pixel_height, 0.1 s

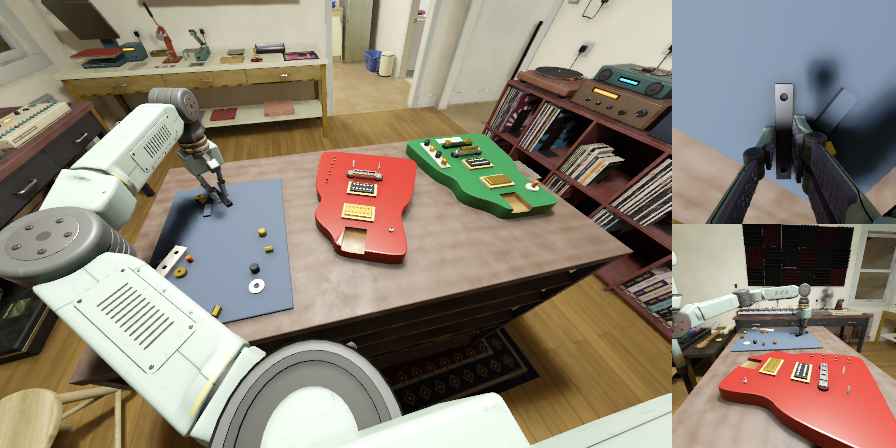R -350 436 517, 0 100 0, -68 0 -74, 17. Base. Head -14 48. Camera 466, 0 74 67, 100 0 0

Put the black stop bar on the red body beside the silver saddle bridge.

R217188044500500500483 E500500
